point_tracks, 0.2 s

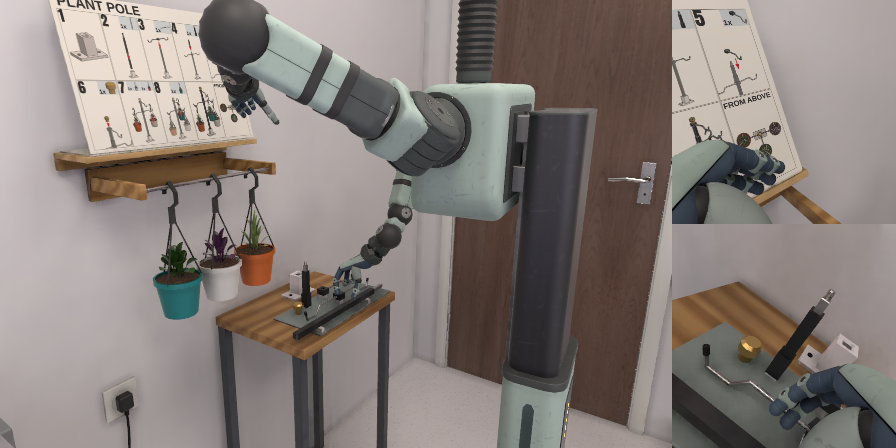R 28 192 1373, -17 99 0, -81 -14 58, 38, tips 13 14 104, 20 65 105, 5 64 105, -8 34 56. L -160 -240 1072, 40 54 74, 64 42 -65, 81, tips 13 10 103, 18 -89 104, 3 -89 105, -11 -90 102. Base. Camera 1333, -1 -97 -26
0: (352.0, 249.4, 1.373)
1: (353.4, 293.9, 1.356)
2: (336.5, 289.4, 1.390)
3: (0.013, 0.014, 0.104)
4: (0.020, 0.065, 0.105)
5: (0.005, 0.064, 0.105)
6: (-0.008, 0.034, 0.056)
10: (231.0, 70.8, 0.983)
11: (274.4, 119.5, 1.039)
12: (249.6, 106.9, 1.104)
13: (0.013, 0.010, 0.103)
14: (0.018, -0.089, 0.104)
15: (0.003, -0.089, 0.105)
16: (-0.011, -0.090, 0.102)
base: (0.000, 0.000, 0.000)

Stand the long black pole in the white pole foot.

0: (351.7, 251.0, 1.373)
1: (353.0, 295.5, 1.357)
2: (336.4, 291.0, 1.390)
3: (0.013, 0.016, 0.104)
4: (0.020, 0.063, 0.105)
5: (0.005, 0.062, 0.105)
6: (-0.009, 0.034, 0.056)
